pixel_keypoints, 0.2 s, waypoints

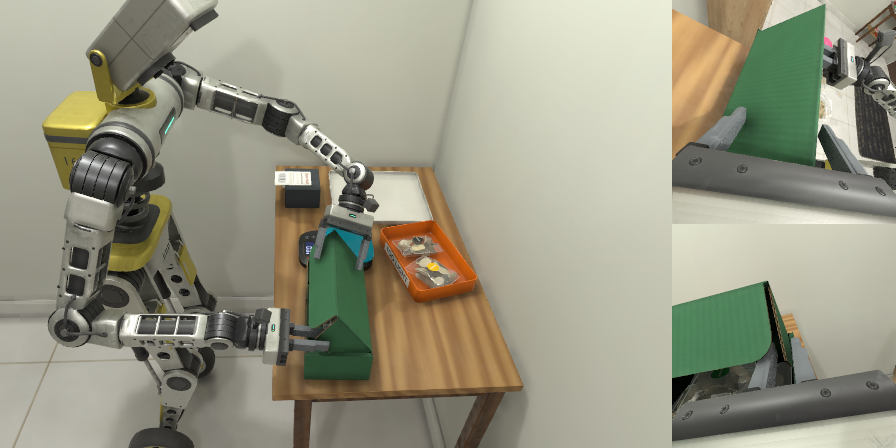R -27 241 1038, 98 12 15, 4 64 -77, 20. L 6 85 1177, -24 96 -15, -92 -27 -29, 97. Base. Camera 971, 7 -77 -63

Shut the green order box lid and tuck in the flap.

R410663490 L514481500481544502523561500
